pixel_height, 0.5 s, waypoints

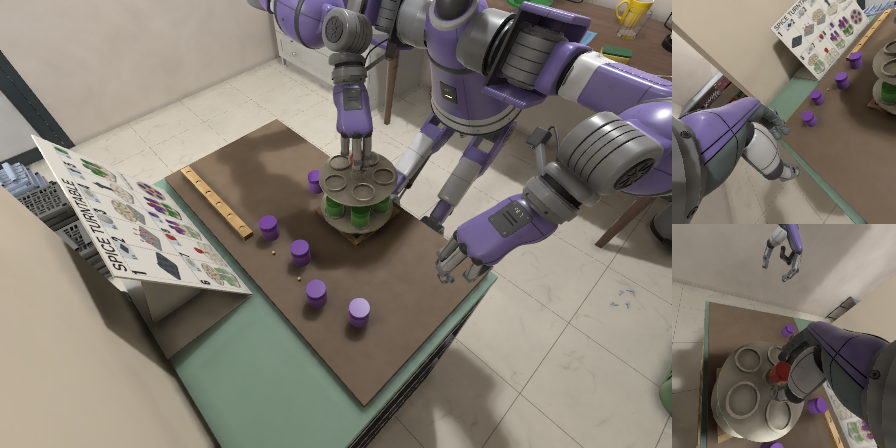R 33 462 539, -1 100 0, 7 0 -100, 42, tips 15 18 124, 24 75 125, 6 75 125, -10 40 65. L 185 448 269, -1 100 0, 94 1 35, 50, tips 15 -14 125, 24 -79 126, 7 -80 126, -10 -41 66. Base. Camera 652, -2 79 62, 100 3 0

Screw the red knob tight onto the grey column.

R357155191500391499501t500500500i500500500m500500500r500500500 L466264204t500500500i500500500m500500500r500500500 B500500500
